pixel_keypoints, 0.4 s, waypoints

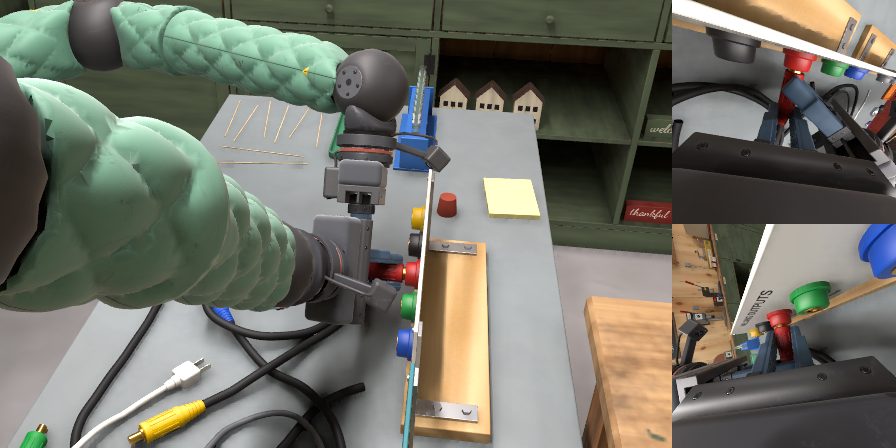R 62 56 907, 61 8 79, -9 100 -3, 21. L 25 49 917, -7 100 3, -12 2 -99, 17. Camera 625, 0 -84 -55

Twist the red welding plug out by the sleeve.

R490548500553557500552582498 L528412514523563508524564490
